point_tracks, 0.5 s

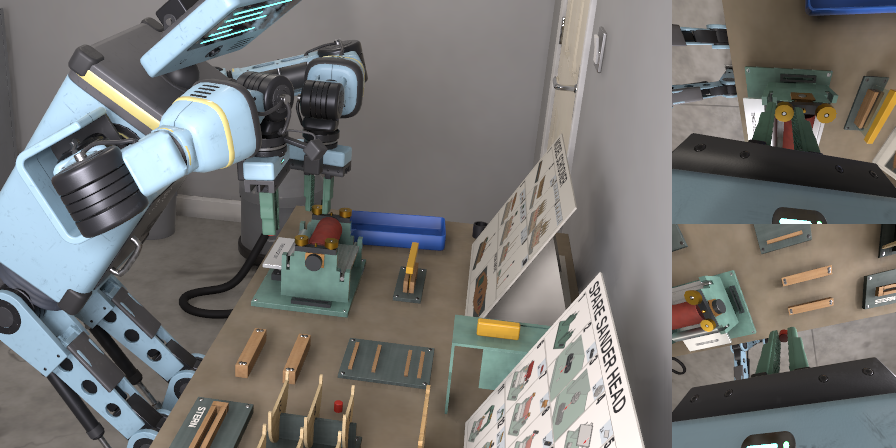R -104 1 1417, 3 93 37, -17 37 -91, 12. L -35 -36 1722, -5 92 38, 94 17 -30, 24. Base. Camera 752, 4 -92 -38
0: (265.7, 151.2, 1.372)
1: (272.2, 220.0, 1.431)
2: (267.5, 227.4, 1.402)
10: (319.5, 144.9, 1.676)
11: (327.6, 206.3, 1.715)
12: (306.6, 202.6, 1.728)
base: (0.000, 0.000, 0.000)

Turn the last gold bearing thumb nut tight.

0: (265.8, 151.3, 1.372)
1: (271.4, 221.4, 1.426)
2: (268.4, 226.1, 1.408)
10: (320.7, 144.3, 1.677)
11: (320.1, 205.6, 1.714)
12: (315.9, 202.0, 1.731)
